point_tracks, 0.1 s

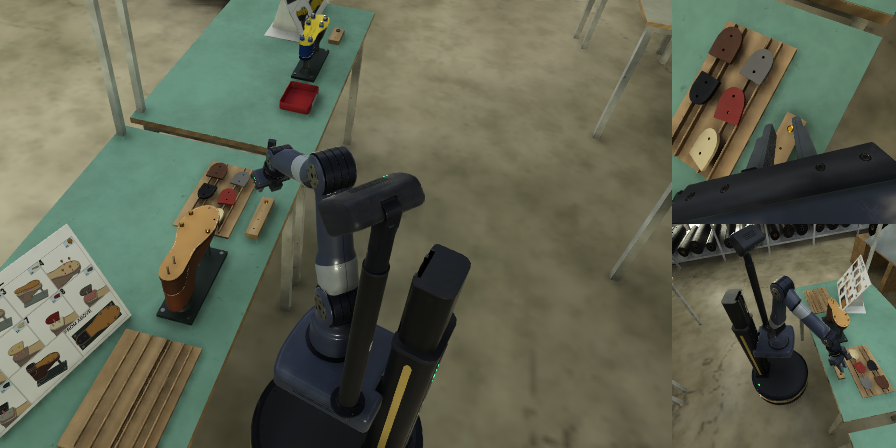R -220 -117 1797, -31 29 91, 87 -31 39, 25. Base. Camera 1318, 8 -69 -72
0: (272.5, 171.2, 1.688)
1: (257.9, 187.6, 1.788)
2: (271.1, 183.6, 1.806)
base: (0.000, 0.000, 0.000)

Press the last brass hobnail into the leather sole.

0: (272.5, 176.1, 1.705)
1: (258.5, 191.6, 1.806)
2: (271.7, 187.8, 1.823)
